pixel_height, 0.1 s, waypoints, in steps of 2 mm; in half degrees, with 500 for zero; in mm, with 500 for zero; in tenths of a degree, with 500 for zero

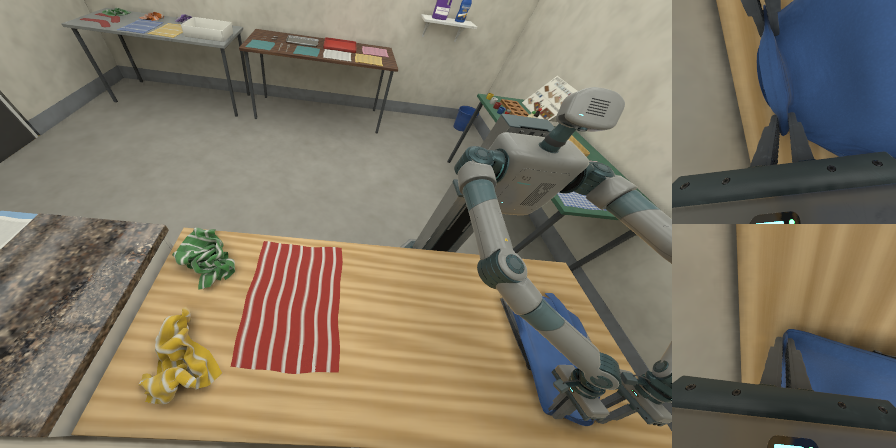R 813 922 30, 12 94 -32, 6 32 95, 6. L 959 923 23, -19 94 -30, 5 31 95, 16. Base. Camera 1752, 8 77 63, 99 -11 0

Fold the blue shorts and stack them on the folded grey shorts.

R555412415500500500499 L600414419499500500519 B500500500
